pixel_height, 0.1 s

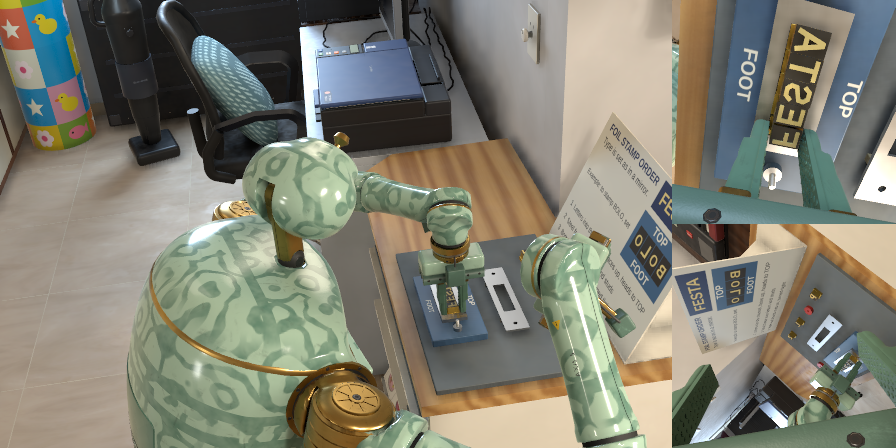R 264 774 987, 30 66 69, -56 71 -44, 110. L 115 1045 1305, 0 100 0, 99 0 11, 25. Camera 1096, -5 54 84, 100 10 0

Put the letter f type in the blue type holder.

R580286322 L452305050500500500508
